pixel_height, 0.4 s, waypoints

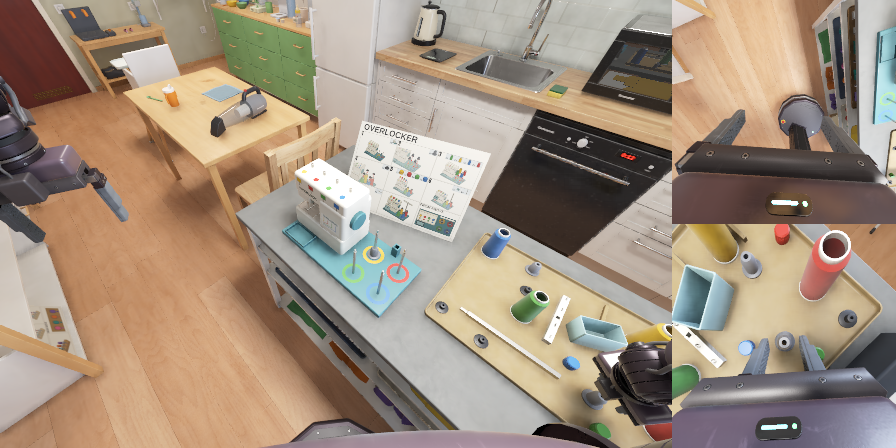R 577 654 107, 41 91 2, 6 0 -100, 42. L -422 331 295, 0 100 -4, 92 1 38, 110. Base. Head -6 48. Camera 728, 0 75 66, 100 0 0

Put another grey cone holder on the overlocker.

R597397029501500501501 L079222397500500500500
